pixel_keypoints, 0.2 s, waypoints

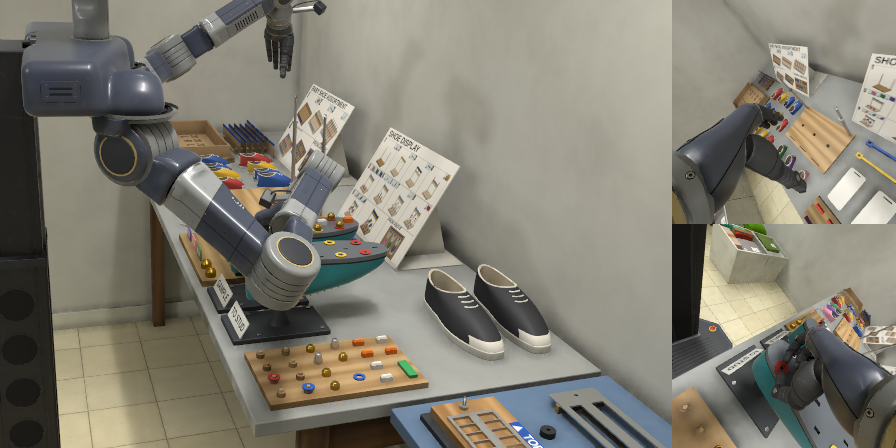R -133 69 1588, -8 93 36, -70 -31 65, 9, tips 18 29 107, 18 62 109, 7 44 67, -10 42 60, -21 40 54. L -134 -399 2075, -6 94 33, -1 33 -94, 96, tips 15 12 123, 21 -106 124, 4 -106 125, -13 -107 122, -28 -104 102. Base. Camera 753, 6 -94 -33

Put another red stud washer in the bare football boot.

R435467500436554502429548498t500503498i501495498m500499501r500500500l500500500 L450199500446275500450265500 B500500500
